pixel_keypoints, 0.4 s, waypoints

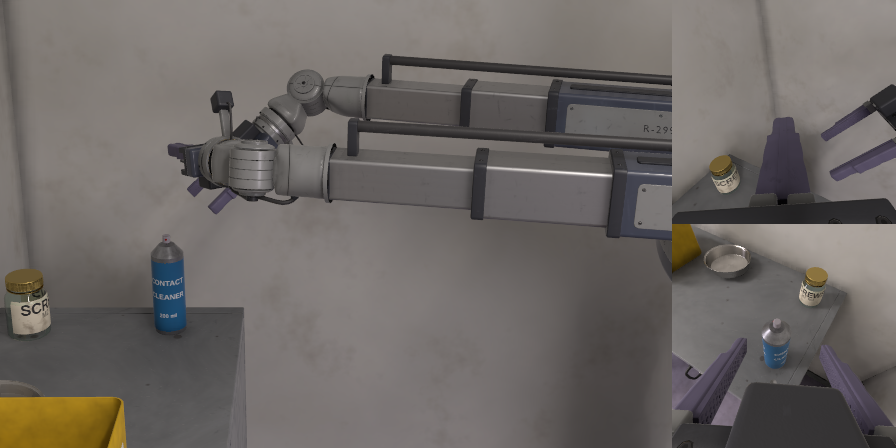R -209 -44 1691, -69 71 -12, -48 -33 81, 80. L -235 -110 1556, -54 -15 83, 84 -19 51, 0. Camera 796, 1 -93 -37

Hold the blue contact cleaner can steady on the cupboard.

R423464521 L379499524351477522338481522
